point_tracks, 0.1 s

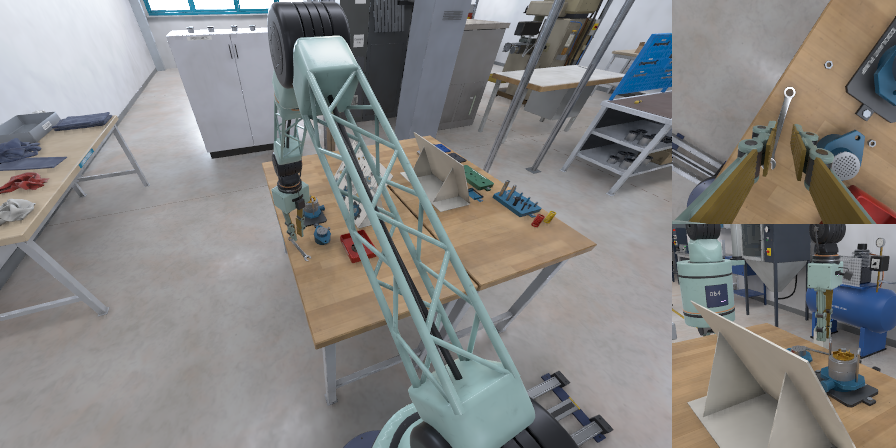R -170 40 1121, 0 74 67, 70 -48 53, 23. Camera 858, 0 -75 -66
0: (292.7, 210.8, 1.041)
1: (291.8, 234.7, 1.110)
2: (299.7, 229.8, 1.133)

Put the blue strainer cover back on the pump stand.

0: (295.6, 208.5, 1.041)
1: (295.6, 233.3, 1.106)
2: (301.2, 227.3, 1.135)
